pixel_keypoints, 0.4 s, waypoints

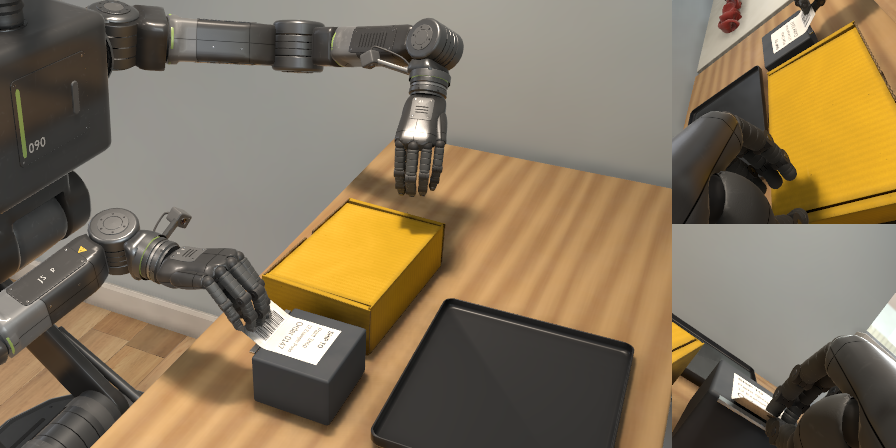R -103 120 1088, 63 77 10, 65 -45 -62, 0, tips 15 40 123, 21 52 124, 4 53 124, -12 51 121, -27 51 110. L 115 -67 1312, -2 88 48, 24 -46 85, 25, tips 15 -27 124, 21 -66 125, 4 -67 125, -13 -68 122, -28 -70 109. Base. Camera 753, 1 -86 -51

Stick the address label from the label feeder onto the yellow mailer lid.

R370501479425611480434602480t501508497i500493498m500498499r501496498l500501500 L575331500t500500500i500500500r500500500l500500500 B500500500
